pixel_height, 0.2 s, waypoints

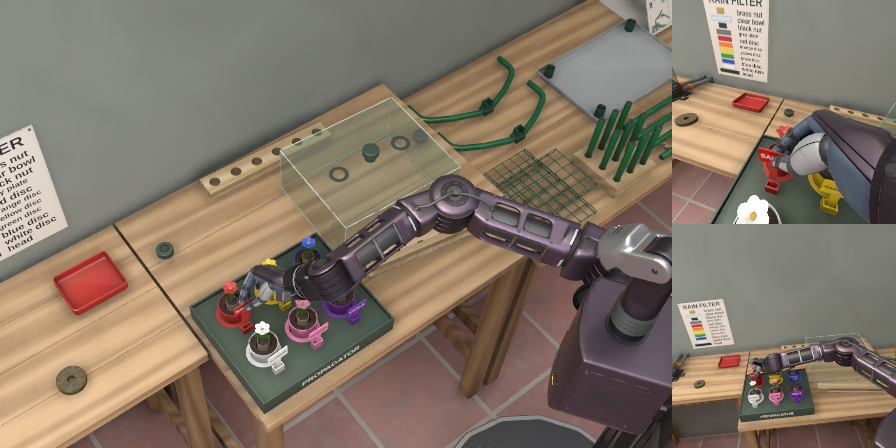R -121 1388 855, -51 82 -27, -54 -6 84, 0, tips 12 34 105, 20 44 106, 5 45 105, -8 36 48, -18 35 43. Base. Camera 1511, 2 80 60, 100 -3 0

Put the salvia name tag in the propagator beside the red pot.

R248306112t502511496i499494498m500495498r500499501l500500500 B500500500
